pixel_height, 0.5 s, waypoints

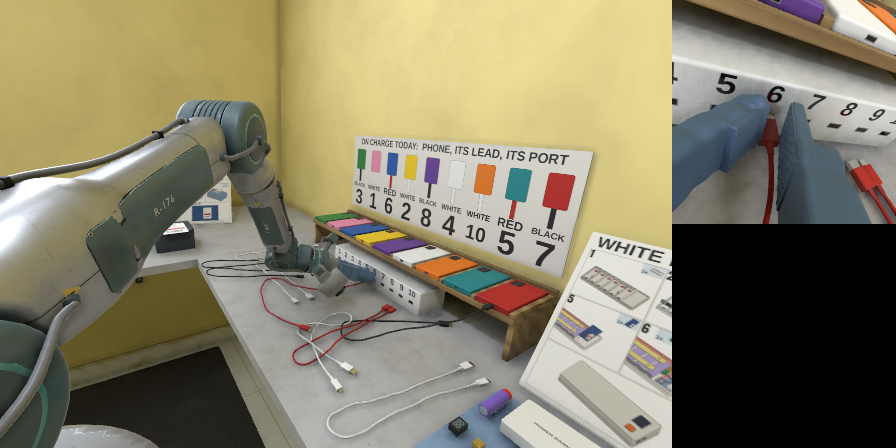R 105 384 811, 92 34 22, 27 -13 -95, 13. Base. Camera 426, 1 28 96, 100 -4 0

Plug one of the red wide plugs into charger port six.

R372275043501501499494 B500500500
